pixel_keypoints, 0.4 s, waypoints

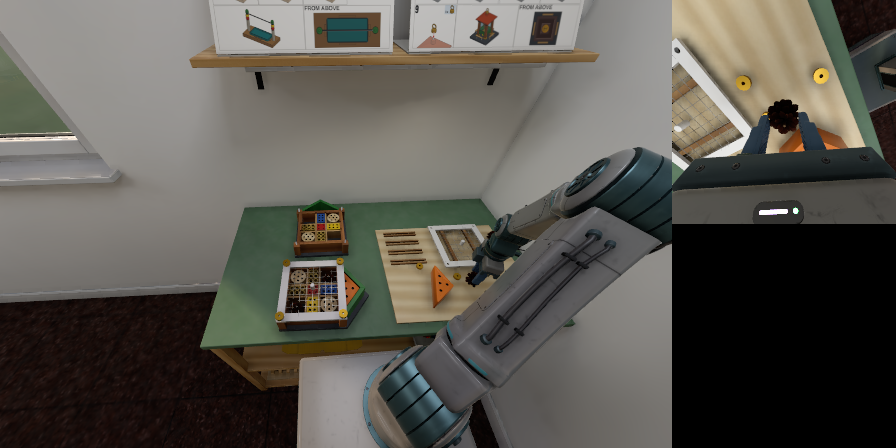R 464 168 770, 0 69 73, -38 67 -64, 38. Base. Camera 772, 0 -70 -72

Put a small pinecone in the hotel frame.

R620514511610544501603555521 B500500500
